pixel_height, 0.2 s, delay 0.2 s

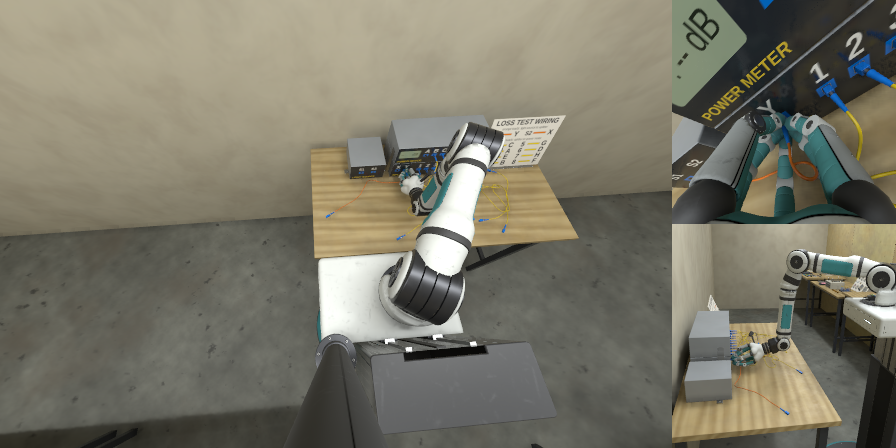R 345 899 685, -6 32 94, -1 95 -33, 12, tips 0 -11 148, 9 2 147, 7 13 149, -7 14 149, -7 2 146. Base. Camera 950, 0 91 42, 100 0 0

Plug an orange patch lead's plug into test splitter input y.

R405171052500500500488t500514495i491498496m497493498r502493496l507498497 B500500500
